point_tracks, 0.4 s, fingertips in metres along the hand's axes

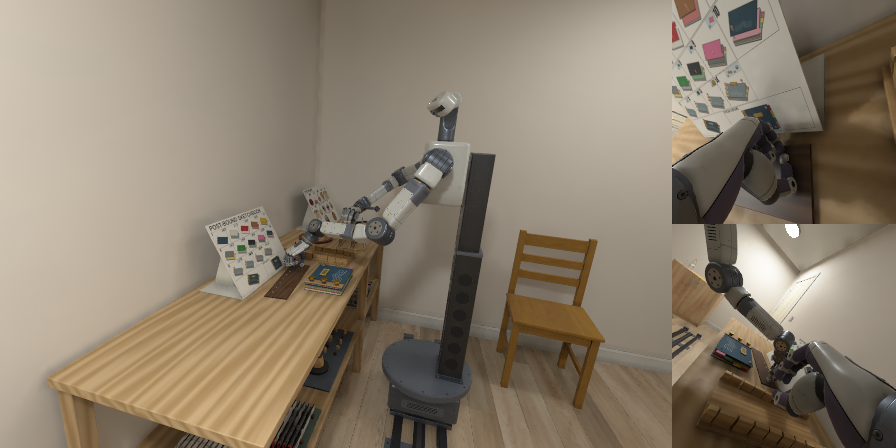R 65 6 1733, -36 86 -37, -32 -48 -81, 14, tips 15 32 124, 24 62 125, 7 61 125, -10 40 66, -21 39 59. L -197 205 1538, -6 97 25, 95 -2 30, 7, tips 18 -31 107, 18 -63 108, 6 -43 74, -10 -40 66, -21 -39 60. Base. Camera 590, 5 -97 -25
0: (355.0, 204.9, 1.777)
1: (348.4, 225.6, 1.747)
2: (346.4, 222.5, 1.719)
3 thumb: (0.015, 0.032, 0.124)
4 index: (0.024, 0.062, 0.125)
5 middle: (0.007, 0.061, 0.125)
6 ring: (-0.010, 0.040, 0.066)
7 little: (-0.021, 0.039, 0.059)
10: (293.5, 242.5, 1.509)
11: (295.7, 266.8, 1.542)
12: (289.9, 267.1, 1.534)
13 thumb: (0.018, -0.031, 0.107)
14 index: (0.018, -0.063, 0.108)
15 middle: (0.006, -0.043, 0.074)
16 ring: (-0.010, -0.040, 0.066)
17 little: (-0.021, -0.039, 0.060)
base: (0.000, 0.000, 0.000)

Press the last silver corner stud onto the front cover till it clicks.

0: (354.9, 205.0, 1.777)
1: (348.2, 225.7, 1.747)
2: (346.3, 222.6, 1.719)
7 little: (-0.021, 0.040, 0.059)
10: (293.5, 242.7, 1.509)
11: (295.1, 267.1, 1.542)
12: (290.5, 267.3, 1.535)
13 thumb: (0.017, -0.032, 0.106)
14 index: (0.018, -0.056, 0.108)
17 little: (-0.021, -0.040, 0.059)
